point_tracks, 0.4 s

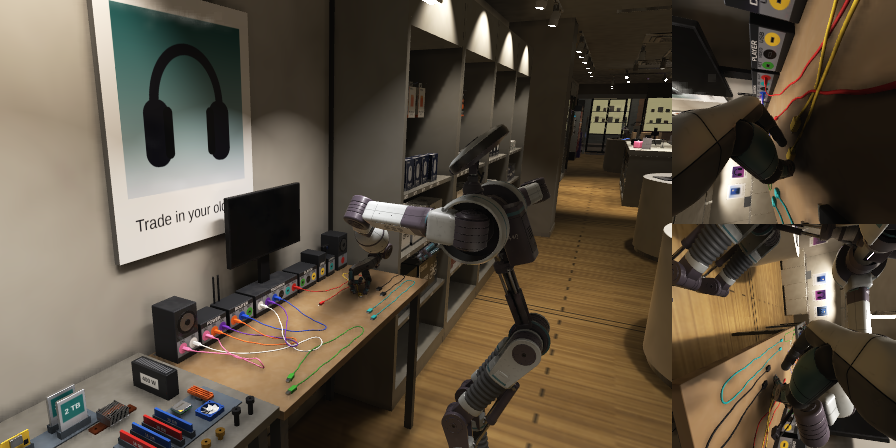R 416 161 2290, -75 66 8, 0 12 -99, 16, tips 21 33 153, 23 84 155, 9 54 92. L 110 306 2162, 2 82 -57, 98 9 16, 15, tips 21 -34 153, 23 -83 155, 8 -54 93. Base. Camera 835, 1 -97 -24
0: (438.8, 240.0, 2.280)
1: (419.3, 255.3, 2.308)
2: (420.6, 256.7, 2.272)
3: (0.021, 0.033, 0.153)
4: (0.023, 0.084, 0.155)
5: (0.009, 0.054, 0.092)
10: (357.7, 266.5, 2.230)
11: (362.5, 289.5, 2.165)
12: (355.2, 289.0, 2.159)
13: (0.021, -0.034, 0.153)
14: (0.023, -0.083, 0.155)
15: (0.008, -0.054, 0.093)
base: (0.000, 0.000, 0.000)

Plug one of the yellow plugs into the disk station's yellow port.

3: (0.021, 0.032, 0.153)
5: (0.009, 0.054, 0.093)
10: (358.0, 269.0, 2.234)
11: (362.6, 292.0, 2.168)
12: (355.3, 291.5, 2.163)
13: (0.022, -0.033, 0.153)
14: (0.023, -0.084, 0.155)
15: (0.008, -0.055, 0.093)
